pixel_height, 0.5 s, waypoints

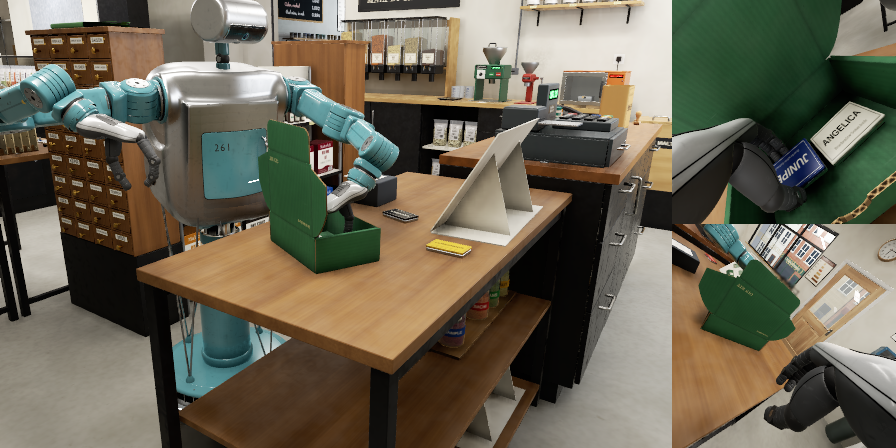R -375 222 981, 20 98 -2, 97 -20 -9, 33, tips 15 23 125, 21 71 126, 4 71 125. L -4 387 1112, 0 100 0, 87 0 49, 48, tips 15 -16 124, 21 -79 125, 4 -80 125. Base. Camera 425, 0 30 95, 100 0 0

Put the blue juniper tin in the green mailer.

R137179204500500500499t500500500 L332248020500500500501t500501500i500499500m500499500 B500500500
